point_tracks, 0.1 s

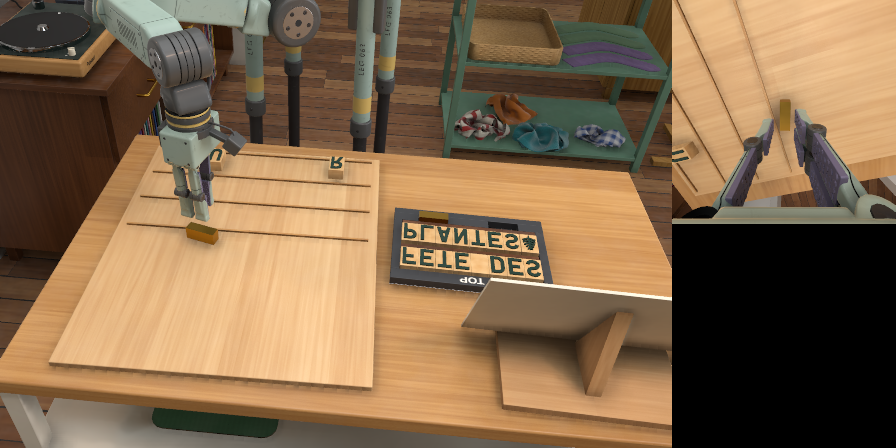R -215 -36 1031, -2 77 64, -34 60 -73, 26. Base. Camera 728, 3 -77 -64
0: (190.5, 136.1, 0.954)
1: (206.5, 192.3, 1.048)
2: (192.2, 209.0, 1.015)
base: (0.000, 0.000, 0.000)

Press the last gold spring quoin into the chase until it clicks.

0: (189.6, 141.4, 0.960)
1: (204.8, 196.8, 1.054)
2: (190.4, 213.6, 1.020)
